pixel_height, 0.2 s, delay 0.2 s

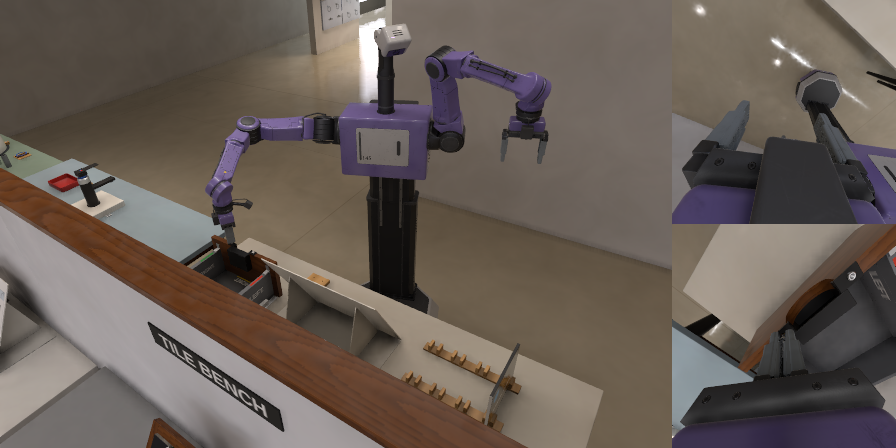R -449 972 1376, 0 100 0, 35 0 -94, 8. L 519 659 1277, 0 100 0, -96 0 26, 94. Base. Camera 1157, -4 56 83, 100 6 0

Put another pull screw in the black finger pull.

R230239176500500500492 L520156498500500500500 B500500500
